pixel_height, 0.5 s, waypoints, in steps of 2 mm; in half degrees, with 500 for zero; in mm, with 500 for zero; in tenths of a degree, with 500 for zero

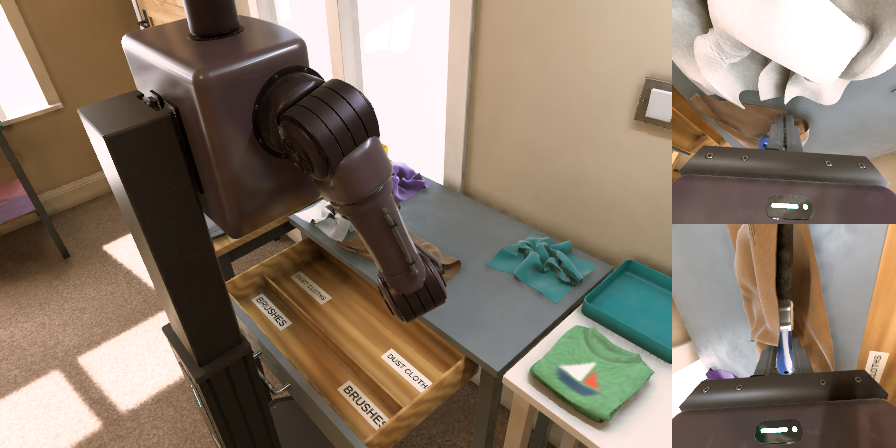R 59 765 963, 31 92 24, -71 39 -58, 22. L 26 794 1053, 33 85 -40, 79 -2 62, 2. Base. Camera 1613, -6 59 80, 100 10 0

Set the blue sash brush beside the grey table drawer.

R389237425497500504495 L373226409500500500501 B501499500
